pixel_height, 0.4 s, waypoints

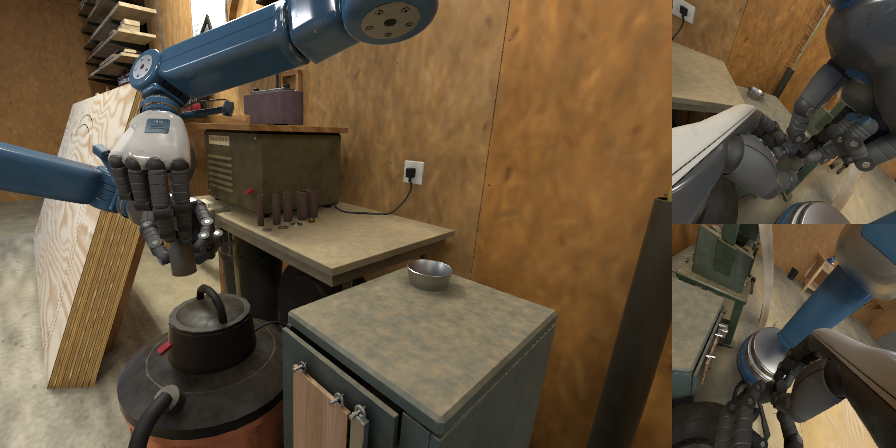R -261 165 552, 0 100 -1, 29 -1 -96, 16, tips 21 44 176, 33 82 178, 10 81 178, -15 61 79, -31 59 72. L -264 211 565, 39 41 -83, -91 1 -42, 31, tips 20 -40 177, 34 -93 178, 9 -92 177, -15 -61 80, -31 -59 72. Camera 345, 1 26 97, 100 -3 0

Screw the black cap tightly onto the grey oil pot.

R178228178500500500485t503532488i497484494m499484492r500501499l501500500 L181251133500500501485t506465489i497518494m499514494r500500500l501500500
